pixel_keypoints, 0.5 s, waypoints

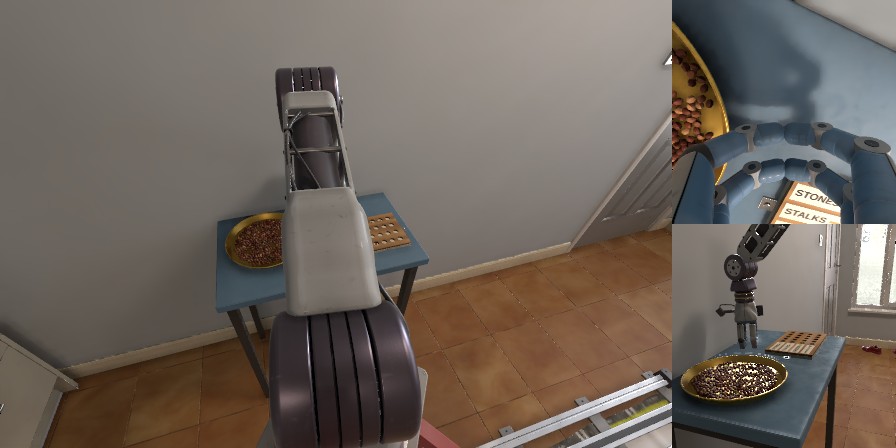R -77 -24 1046, 4 77 63, 78 -42 47, 0, tips 18 -7 130, 18 8 130, -18 6 132, -18 -6 131. Head -69 42. Camera 706, 0 -75 -66

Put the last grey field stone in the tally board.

R479453531479497525484490535t500501500i500498501m500496498r500504498
